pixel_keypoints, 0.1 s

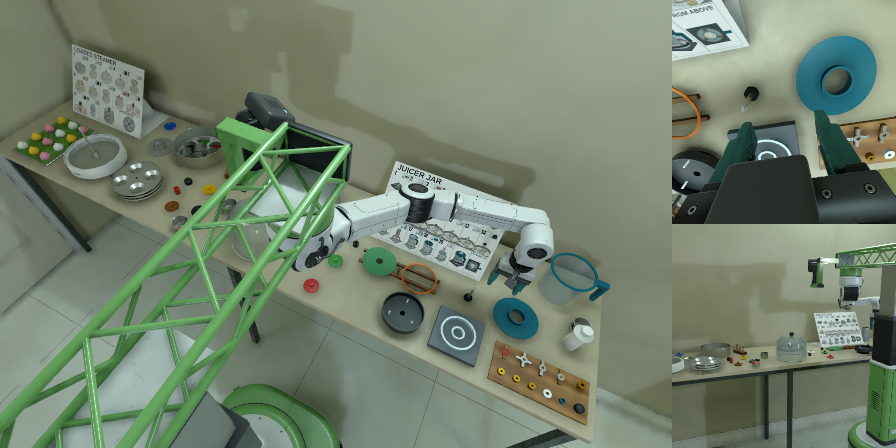R 514 187 1160, -5 61 79, 90 37 -23, 66. Base. Camera 1977, 4 -61 -79

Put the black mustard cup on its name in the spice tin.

B500498500
